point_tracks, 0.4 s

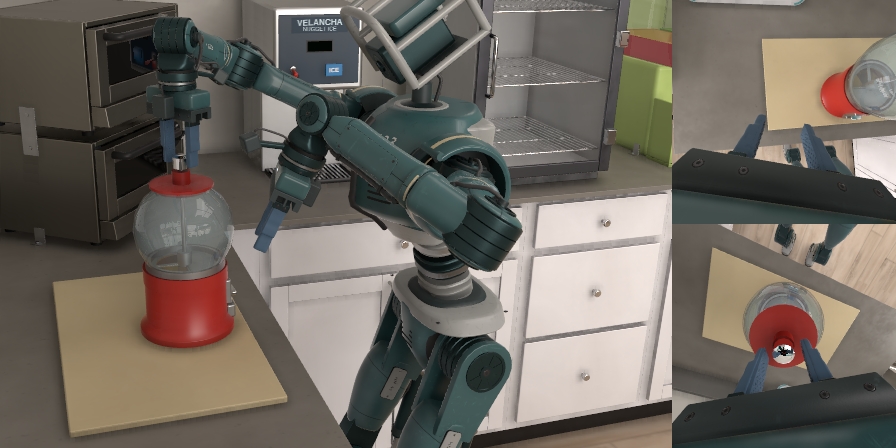R -270 -116 1531, -1 94 34, 80 21 -56, 46. L -112 19 1351, -44 85 29, -5 -34 94, 50. Base. Camera 1672, 2 -94 -34
0: (176.6, 87.8, 1.490)
1: (166.6, 153.2, 1.549)
2: (193.2, 159.6, 1.512)
10: (295.6, 167.3, 1.317)
11: (262.7, 227.3, 1.384)
12: (261.5, 243.5, 1.318)
base: (0.000, 0.000, 0.000)

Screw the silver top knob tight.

0: (176.4, 87.7, 1.490)
1: (175.0, 154.6, 1.540)
2: (184.0, 157.9, 1.521)
